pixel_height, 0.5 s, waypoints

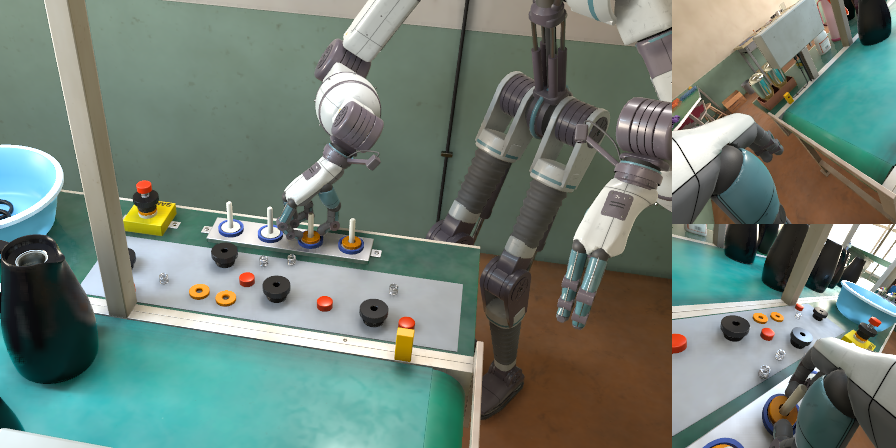R -29 971 1268, 5 99 -14, -95 1 -30, 17, tips 24 32 134, 25 83 135, 8 55 79. L 394 741 860, 0 100 0, 51 0 86, 119, tips 21 14 152, 30 -130 154, 6 -130 154. Base. Camera 992, 2 59 80, 100 -3 0

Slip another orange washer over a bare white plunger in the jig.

R309235021500500500509t500492501i499508500m500499507 L583285250500500500500i500500500m500500500 B500500500
